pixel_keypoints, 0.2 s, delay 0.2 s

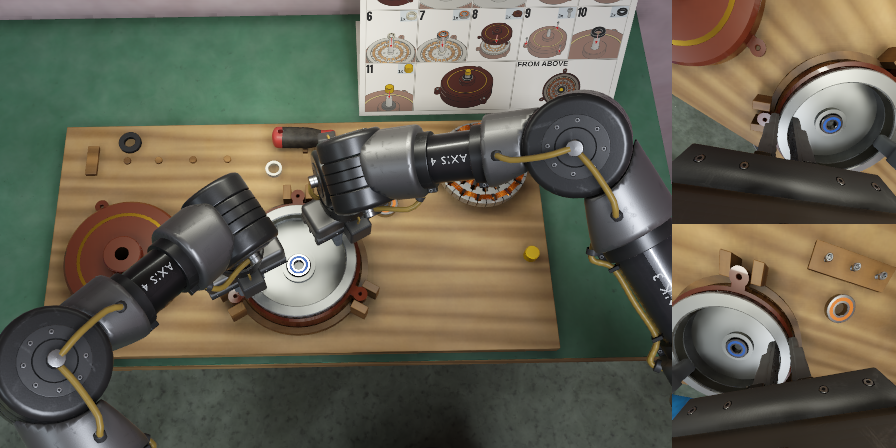R 12 13 1089, 0 37 93, 87 -46 19, 16. L -125 84 1061, 1 36 93, 88 -45 17, 16. Base. Camera 1088, 0 -37 -93

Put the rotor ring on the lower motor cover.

R509464500493522499521501501 L403545501428575502399598500 B500500500
